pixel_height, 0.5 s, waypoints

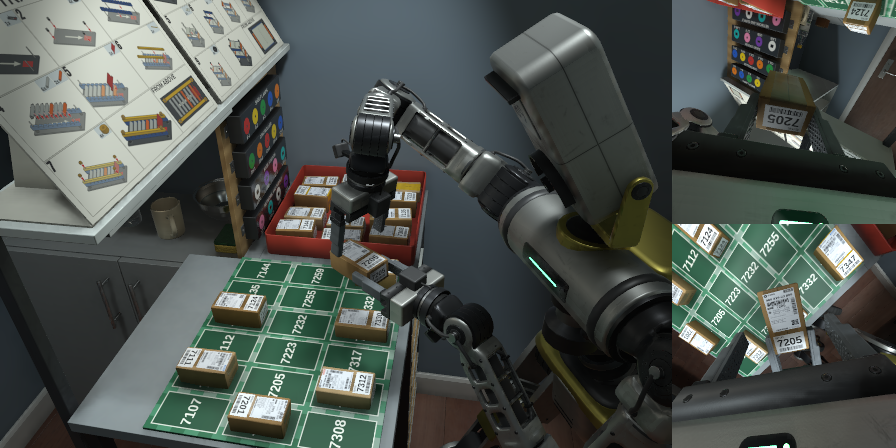R 15 550 805, -12 98 13, 73 0 68, 95. L 36 610 783, -68 0 73, -73 1 -68, 57. Base. Camera 783, -3 54 84, 100 5 0

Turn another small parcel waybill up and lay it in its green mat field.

R357247207500500500481 L371269173500500500494
